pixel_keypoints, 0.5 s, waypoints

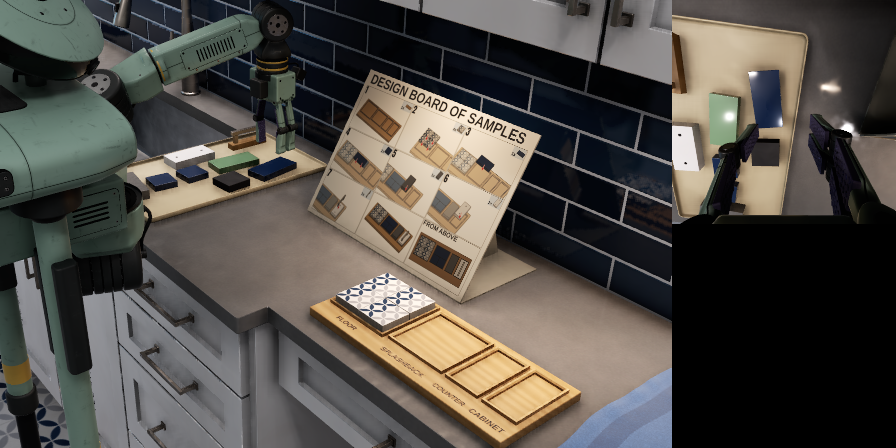R -131 -176 1797, -3 89 45, 71 34 -61, 63. Base. Camera 1681, 3 -89 -46

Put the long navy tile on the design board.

R435293524422366522450381525 B500500500
